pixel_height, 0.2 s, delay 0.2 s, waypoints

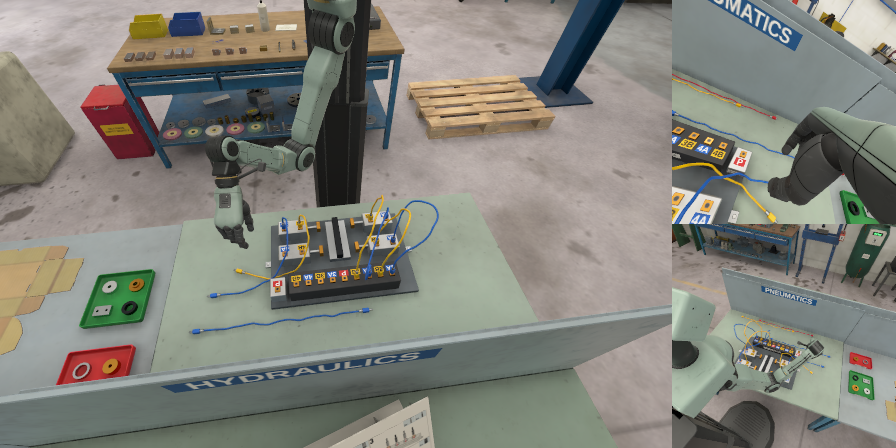R -275 771 564, 13 99 -1, -8 0 -100, 27, tips 19 24 149, 19 88 150, 8 53 89, -13 48 79. Base. Camera 1033, -1 79 62, 100 1 0

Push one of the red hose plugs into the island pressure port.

R246235261500500500501i500500500m500500500r500500500 B602501515
